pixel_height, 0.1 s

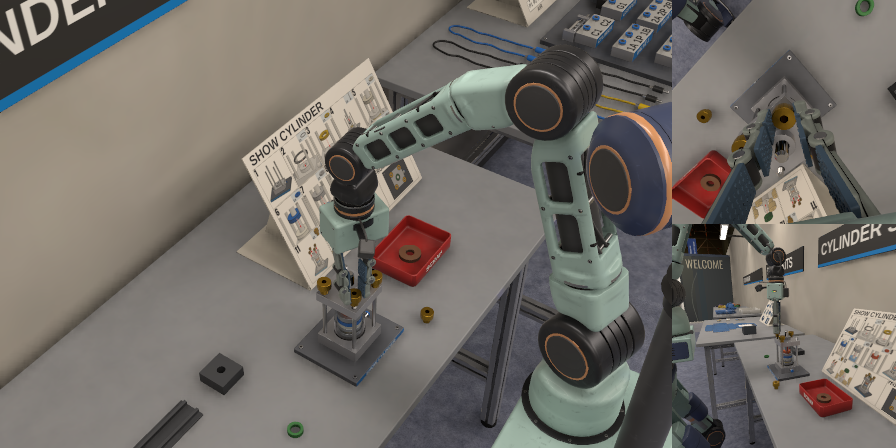R 22 1097 1041, 1 100 -1, -89 0 -46, 23. Camera 1289, -1 67 74, 100 1 0

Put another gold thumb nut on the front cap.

R353289186500523500490
